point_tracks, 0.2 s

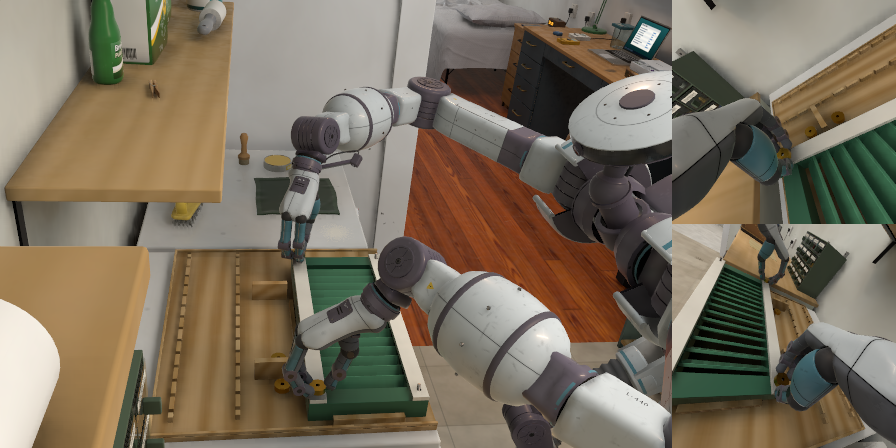R -81 55 1441, -8 89 44, -34 39 -85, 19, tips 20 37 153, 33 78 154, 9 75 153. L -24 255 1085, -10 89 45, 97 -2 25, 17, tips 22 -43 152, 34 -78 154, 8 -81 154. Base. Camera 825, 7 -87 -48
0: (300.7, 198.2, 1.387)
1: (300.9, 244.9, 1.457)
2: (294.0, 252.6, 1.424)
3: (0.020, 0.037, 0.153)
4: (0.033, 0.078, 0.154)
5: (0.009, 0.075, 0.153)
10: (327.0, 319.2, 1.030)
11: (331.0, 378.9, 1.089)
12: (308.9, 380.6, 1.080)
13: (0.022, -0.043, 0.152)
14: (0.034, -0.078, 0.154)
15: (0.008, -0.081, 0.154)
base: (0.000, 0.000, 0.000)

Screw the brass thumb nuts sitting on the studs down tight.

0: (302.3, 197.8, 1.385)
1: (301.4, 246.7, 1.447)
2: (294.4, 250.3, 1.429)
3: (0.024, 0.051, 0.149)
4: (0.032, 0.073, 0.153)
5: (0.009, 0.074, 0.152)
10: (327.3, 319.9, 1.027)
11: (326.6, 380.5, 1.083)
12: (313.0, 378.8, 1.083)
13: (0.023, -0.056, 0.148)
14: (0.032, -0.071, 0.152)
15: (0.008, -0.072, 0.151)
